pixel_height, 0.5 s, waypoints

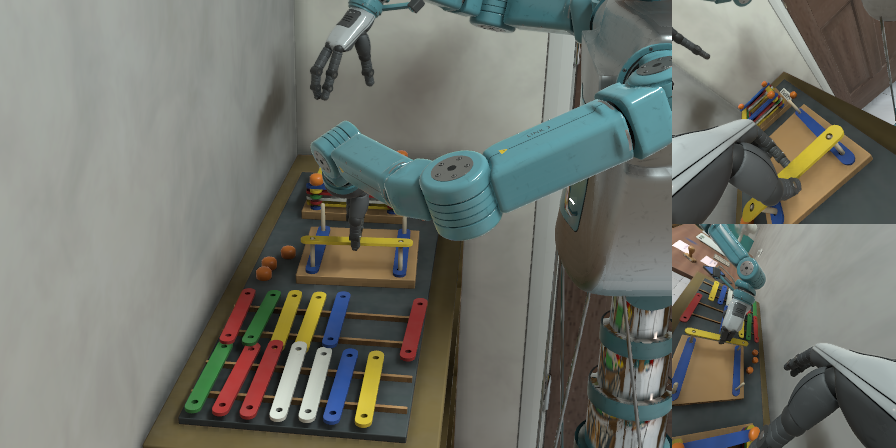R 15 552 1841, -1 100 0, -73 0 -68, 96, tips 15 -12 123, 21 106 124, 4 106 125. L 29 744 1604, 0 100 0, -11 0 -99, 8, tips 15 -30 124, 15 -62 125, 7 -44 63. Base. Camera 834, 0 41 91, 100 1 0

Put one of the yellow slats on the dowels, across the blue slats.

R346085282500501500500 L355253060500500500492t501486496i502514496m500500501 B500500500
